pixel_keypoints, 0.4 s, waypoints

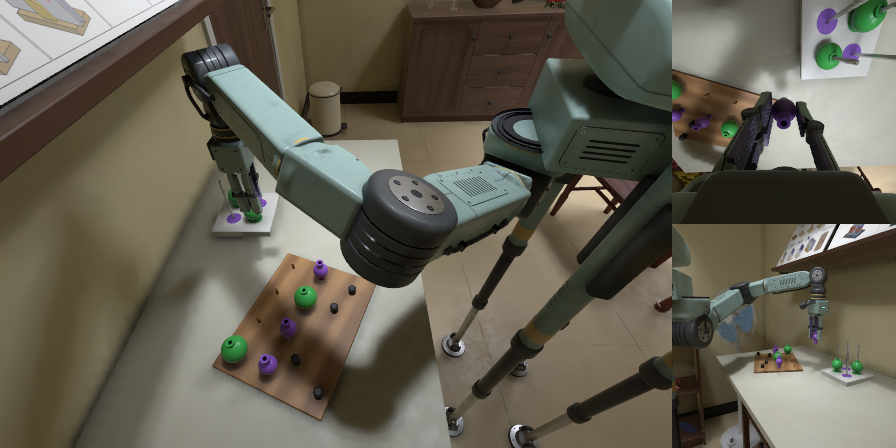R -170 -54 639, 5 69 72, 11 -72 69, 30. Base. Camera 583, -4 -69 -72

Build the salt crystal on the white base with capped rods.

R392312639404395628410380616 B500500500
